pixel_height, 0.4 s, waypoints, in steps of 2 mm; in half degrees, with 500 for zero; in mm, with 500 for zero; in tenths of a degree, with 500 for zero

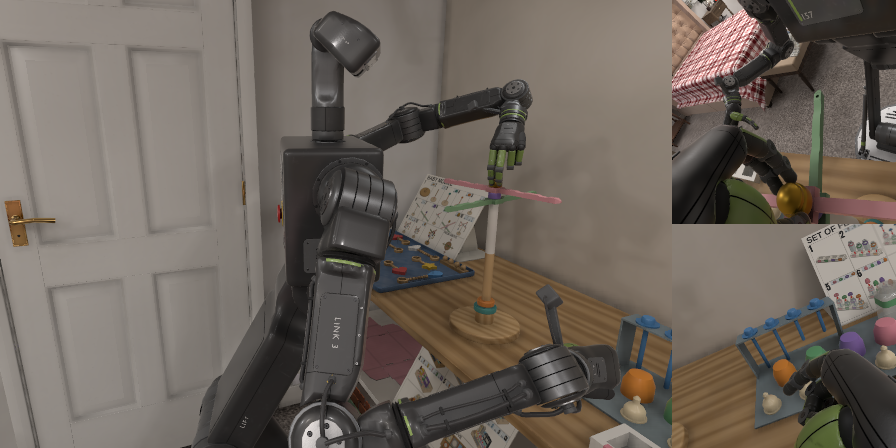R 391 412 661, 7 49 87, 100 -4 -6, 47, tips 15 4 125, 16 89 126, 6 43 74, -10 40 66, -21 39 60. L 394 183 1079, 0 100 0, 45 0 89, 25, tips 19 -27 124, 23 -69 126, 6 -66 125, -10 -43 56, -22 -42 51. Base. Camera 1383, 0 27 96, 100 0 0

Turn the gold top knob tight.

R567356485500500500499t500500500i500500500m500500500r500500499l500500500 L496178600500500500517t497508500i500494500m500491500r500501505l500502504 B500500500
